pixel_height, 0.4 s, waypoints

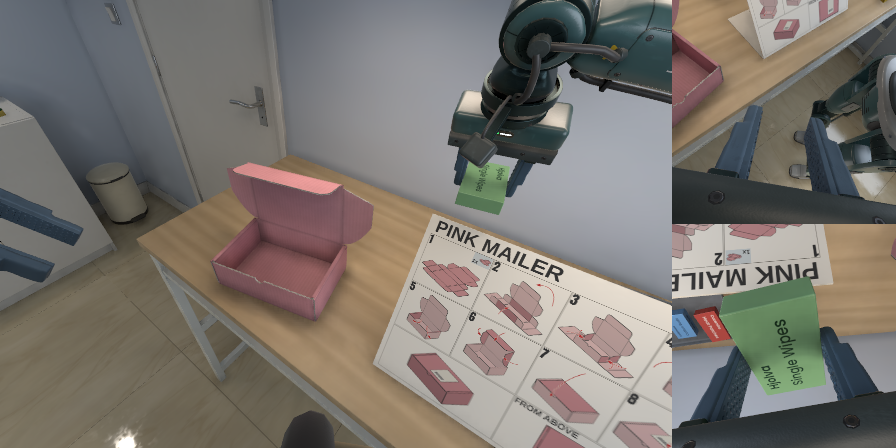R 206 232 369, 16 94 31, -89 0 45, 55. L -261 201 204, 74 67 5, 7 0 -100, 36. Base. Head -4 40. Camera 578, 0 64 77, 100 0 0

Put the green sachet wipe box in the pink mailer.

R379210304500498501498 L049248377 B500500500
